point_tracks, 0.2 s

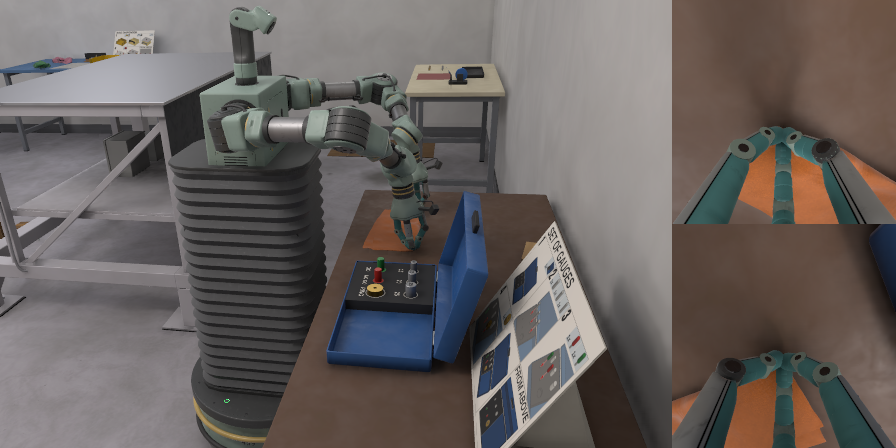R 215 58 1608, 21 91 36, -92 31 -23, 0, tips 0 -9 146, 2 2 146, -8 5 146. L 268 -58 1861, 21 91 36, 74 10 -67, 0, tips 0 4 148, 5 -4 149, -11 -7 148. Base. Camera 735, -4 -91 -40
0: (404.9, 204.3, 1.564)
1: (415.3, 242.8, 1.610)
2: (408.9, 245.0, 1.605)
3: (0.000, -0.009, 0.146)
4: (0.002, 0.002, 0.146)
5: (-0.008, 0.005, 0.146)
10: (412.0, 170.1, 1.818)
11: (420.6, 205.4, 1.855)
12: (415.5, 204.9, 1.868)
13: (0.000, 0.004, 0.148)
14: (0.005, -0.004, 0.149)
15: (-0.011, -0.007, 0.148)
base: (0.000, 0.000, 0.000)

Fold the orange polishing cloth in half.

0: (404.8, 204.2, 1.564)
1: (415.2, 242.7, 1.610)
2: (408.8, 245.0, 1.605)
3: (0.000, -0.014, 0.145)
4: (0.010, 0.006, 0.144)
5: (-0.011, 0.006, 0.144)
10: (412.0, 170.1, 1.819)
11: (420.6, 205.4, 1.855)
12: (415.4, 204.9, 1.869)
13: (0.000, 0.012, 0.146)
14: (0.009, -0.005, 0.145)
15: (-0.010, -0.006, 0.145)
